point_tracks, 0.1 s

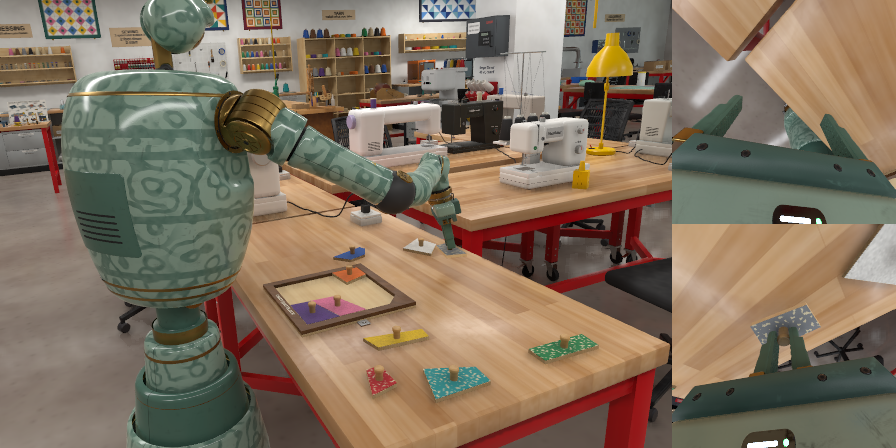R 307 50 1396, 27 92 28, 0 -29 96, 16. L -420 -78 1739, 5 95 30, 86 11 -50, 110. Base. Camera 547, -5 -95 -29
0: (439.5, 199.9, 1.363)
1: (450.4, 243.7, 1.379)
2: (447.5, 239.3, 1.413)
10: (205.5, 164.4, 1.703)
11: (224.6, 201.4, 1.706)
12: (195.9, 198.0, 1.771)
base: (0.000, 0.000, 0.000)

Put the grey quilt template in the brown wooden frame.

0: (421.6, 200.3, 1.361)
1: (429.9, 244.6, 1.375)
2: (431.9, 242.3, 1.393)
10: (205.4, 164.5, 1.703)
11: (224.5, 201.5, 1.707)
12: (195.8, 198.0, 1.771)
